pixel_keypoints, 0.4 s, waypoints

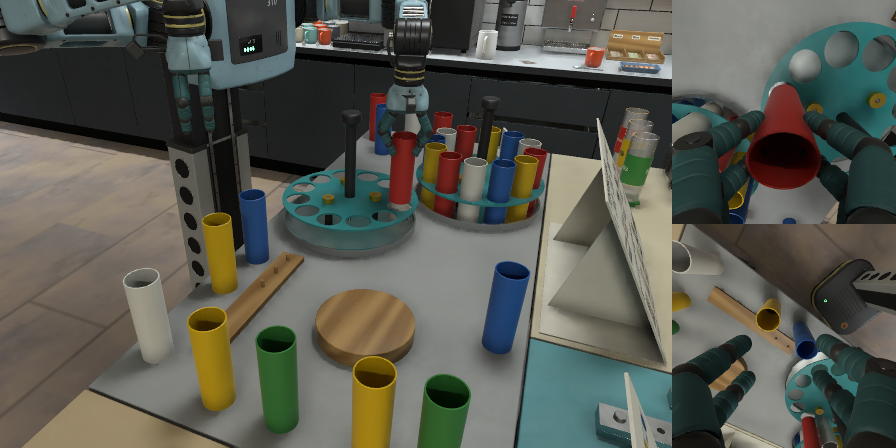R -232 -178 840, 0 87 50, -24 -49 84, 54, tips 18 -35 131, 19 35 131, -19 35 131, -19 -35 131. L 143 -163 1056, 0 86 50, -100 -3 5, 31, tips 19 23 130, 19 -24 130, -19 -23 130, -19 23 130. Base. Camera 593, 0 -87 -50

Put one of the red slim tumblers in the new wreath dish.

R352228501362351498362329503t500500500i500500500m500500500r500501500 L571305505557389504574389505t499490497i501519493m501519493r501482494 B500501500
